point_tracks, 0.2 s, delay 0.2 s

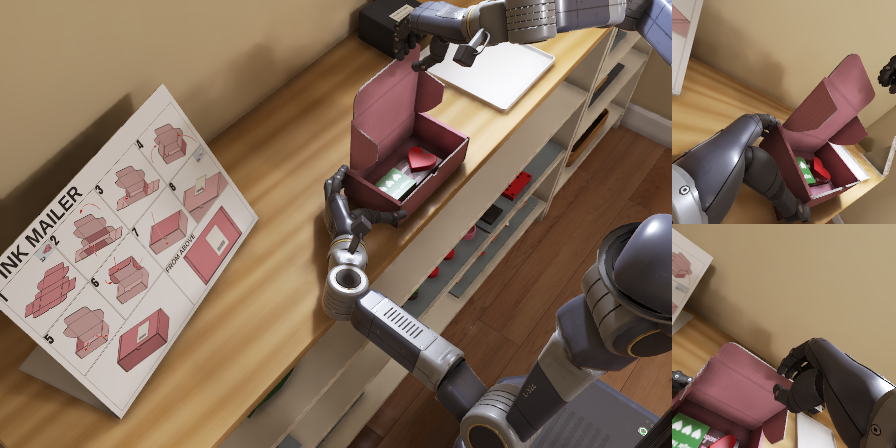R 125 -272 1183, -27 41 87, -73 -68 10, 16, tips 16 34 123, 21 64 125, 4 66 125, -12 66 122, -28 68 109. L 65 -57 1273, 64 -43 63, 74 57 -36, 96, tips 15 22 118, 21 -115 119, 4 -112 122, -13 -110 120, -29 -106 101. Base. Camera 1816, 1 -62 -79
0: (439.2, 9.8, 1.078)
1: (418.5, 65.9, 1.181)
2: (402.4, 51.6, 1.184)
3: (0.016, 0.034, 0.123)
4: (0.021, 0.064, 0.125)
5: (0.004, 0.066, 0.125)
6: (-0.012, 0.066, 0.122)
7: (-0.028, 0.068, 0.109)
10: (328.1, 220.0, 1.198)
11: (396.8, 209.1, 1.252)
12: (347.4, 173.3, 1.294)
13: (0.015, 0.022, 0.118)
14: (0.021, -0.115, 0.119)
15: (0.004, -0.112, 0.122)
16: (-0.013, -0.110, 0.120)
17: (-0.029, -0.106, 0.101)
base: (0.000, 0.000, 0.000)

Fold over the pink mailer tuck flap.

0: (416.6, 5.3, 1.102)
1: (404.8, 65.2, 1.201)
2: (385.7, 50.2, 1.208)
3: (0.015, 0.028, 0.125)
4: (0.021, 0.065, 0.126)
5: (0.004, 0.066, 0.126)
7: (-0.028, 0.067, 0.109)
10: (328.0, 220.0, 1.197)
11: (396.8, 209.2, 1.252)
12: (347.3, 173.5, 1.294)
13: (0.014, 0.014, 0.120)
14: (0.021, -0.108, 0.122)
15: (0.005, -0.108, 0.123)
16: (-0.012, -0.103, 0.122)
17: (-0.028, -0.106, 0.101)
